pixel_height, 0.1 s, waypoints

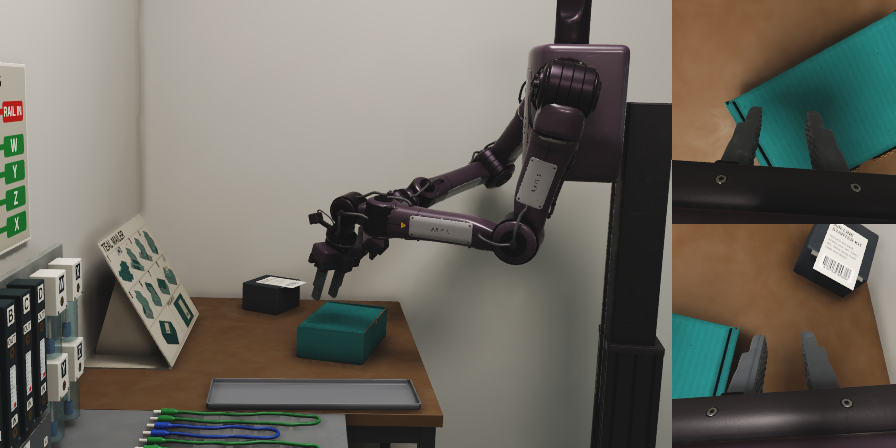R 37 426 2015, -60 74 29, 3 -33 94, 30. L -12 448 1802, -23 94 24, 75 2 66, 38. Base. Camera 589, 0 16 99, 100 -3 0

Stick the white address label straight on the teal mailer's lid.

R339262160526484503502 L322291143502494501500 B500500499
